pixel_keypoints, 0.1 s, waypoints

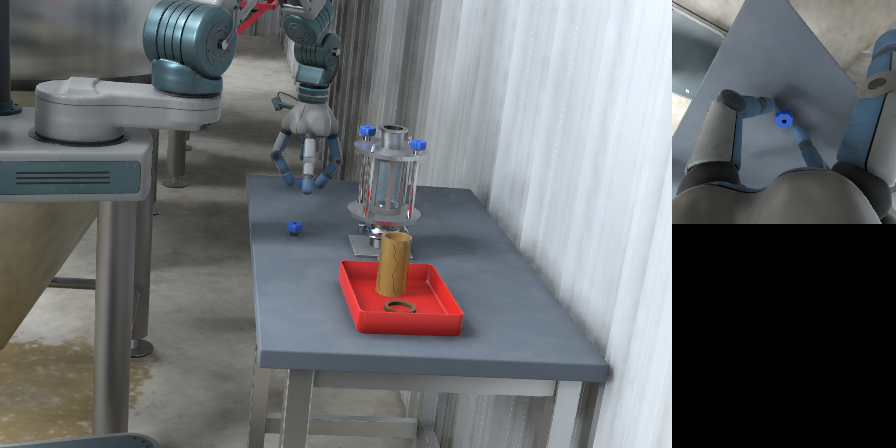R -62 -91 2033, -10 95 31, 99 8 8, 40, tips 0 -29 157, 124 0 138, 0 29 158, -124 0 138. Camera 577, 10 -95 -31

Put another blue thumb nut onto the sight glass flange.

R474343500456428500482432500t500502500i500500500m500497500r500500500
